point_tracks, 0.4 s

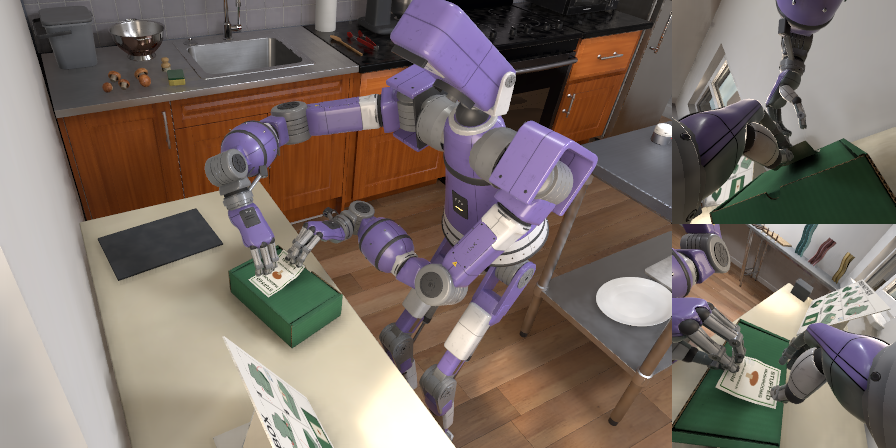R -161 82 1179, 1 78 63, 54 53 -66, 37, tips 15 21 125, 21 72 125, 4 73 125, -12 73 122. L -103 80 1242, -64 75 -16, 26 41 88, 0, tips 15 -39 124, 21 -51 126, 4 -54 125, -12 -50 121. Base. Camera 1772, 5 -80 -60
0: (257.3, 217.7, 1.103)
1: (257.4, 252.5, 1.198)
2: (268.7, 267.0, 1.160)
3: (0.015, 0.021, 0.125)
4: (0.021, 0.072, 0.125)
5: (0.004, 0.073, 0.125)
6: (-0.012, 0.073, 0.122)
10: (324.3, 218.8, 1.261)
11: (292.8, 258.2, 1.250)
12: (290.0, 255.2, 1.233)
13: (0.015, -0.039, 0.124)
14: (0.021, -0.051, 0.126)
15: (0.004, -0.054, 0.125)
16: (-0.012, -0.050, 0.121)
base: (0.000, 0.000, 0.000)

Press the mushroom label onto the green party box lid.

0: (262.9, 235.5, 1.133)
1: (262.4, 268.1, 1.227)
2: (273.7, 282.5, 1.191)
3: (0.015, 0.022, 0.124)
10: (324.5, 219.2, 1.262)
11: (293.0, 258.6, 1.251)
12: (290.2, 255.6, 1.234)
13: (0.016, -0.044, 0.123)
14: (0.020, -0.045, 0.124)
15: (0.004, -0.053, 0.124)
16: (-0.012, -0.050, 0.122)
